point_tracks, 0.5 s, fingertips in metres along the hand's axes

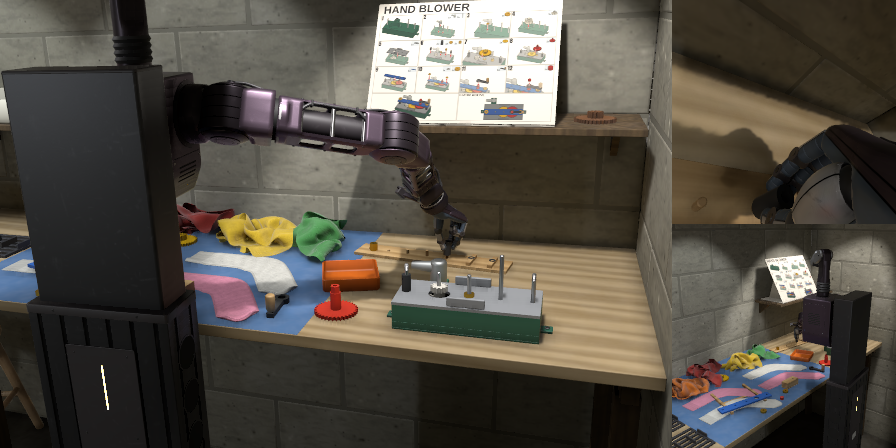R 267 49 1640, 3 96 29, 85 -18 49, 10, tips 12 26 104, 20 49 106, 5 48 105, -8 35 48, -18 35 43. Base. Camera 579, -4 -96 -29
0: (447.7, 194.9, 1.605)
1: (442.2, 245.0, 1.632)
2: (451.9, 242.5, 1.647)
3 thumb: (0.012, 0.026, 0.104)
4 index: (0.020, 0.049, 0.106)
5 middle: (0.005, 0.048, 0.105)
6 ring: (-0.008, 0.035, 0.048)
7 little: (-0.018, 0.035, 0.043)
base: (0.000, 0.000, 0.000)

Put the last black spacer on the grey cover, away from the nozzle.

0: (465.4, 191.3, 1.513)
1: (460.7, 243.8, 1.544)
2: (468.1, 242.3, 1.552)
3 thumb: (0.014, 0.040, 0.100)
4 index: (0.019, 0.041, 0.103)
5 middle: (0.005, 0.043, 0.102)
6 ring: (-0.008, 0.036, 0.047)
